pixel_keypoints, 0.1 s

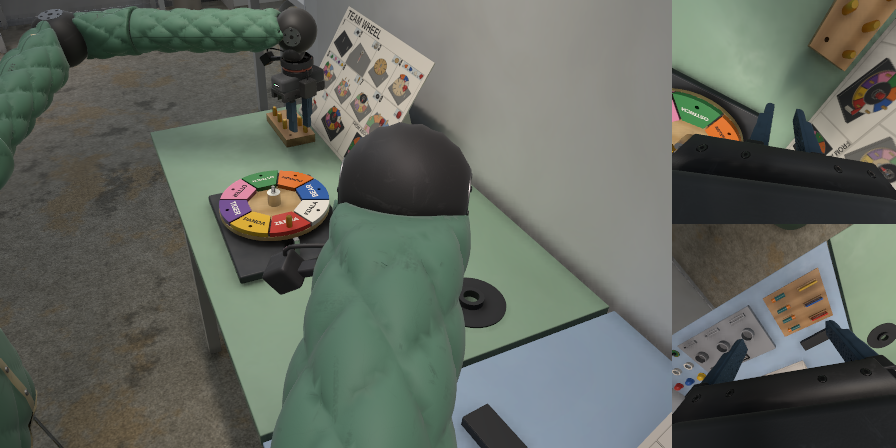R 46 144 504, 1 80 60, -15 -59 79, 110. L -81 -226 1298, 1 81 59, 76 -39 52, 28. Base. Camera 706, -1 -80 -60

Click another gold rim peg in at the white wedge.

R559596500570845500536662500 L463261545475330540457337546
